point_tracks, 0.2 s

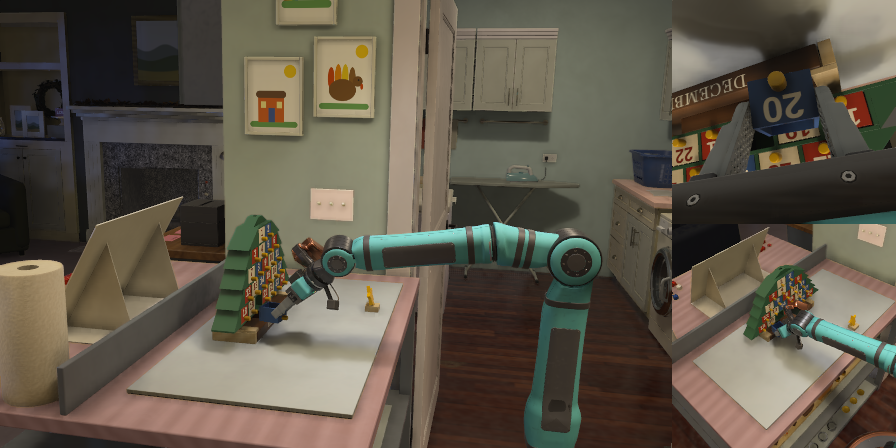R -140 222 1692, -66 64 38, -37 16 -91, 50. Base. Camera 638, 2 -98 -19
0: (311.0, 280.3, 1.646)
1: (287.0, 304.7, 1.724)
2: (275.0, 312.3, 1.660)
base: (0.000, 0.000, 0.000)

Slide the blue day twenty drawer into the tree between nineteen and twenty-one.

0: (316.0, 271.8, 1.712)
1: (288.9, 296.5, 1.778)
2: (281.5, 303.5, 1.717)
